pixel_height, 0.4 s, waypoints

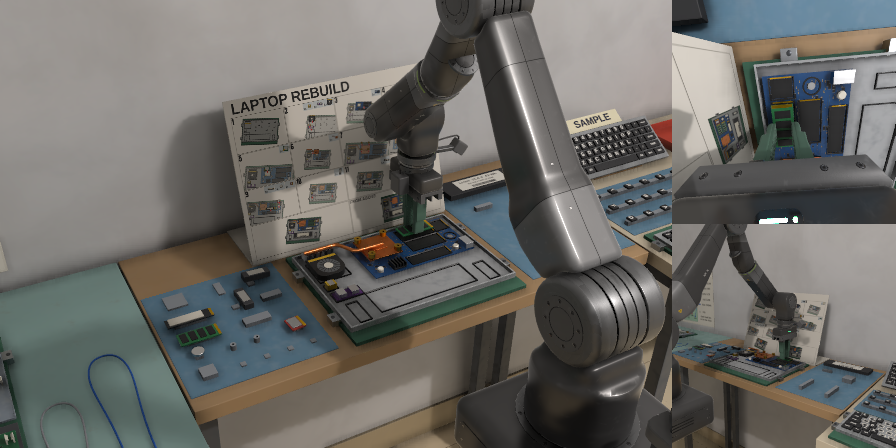R 141 797 1296, 0 100 0, 46 0 -89, 21. Base. Camera 835, 0 52 85, 100 1 0

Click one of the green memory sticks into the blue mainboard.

R413226028500500500479 B500500500
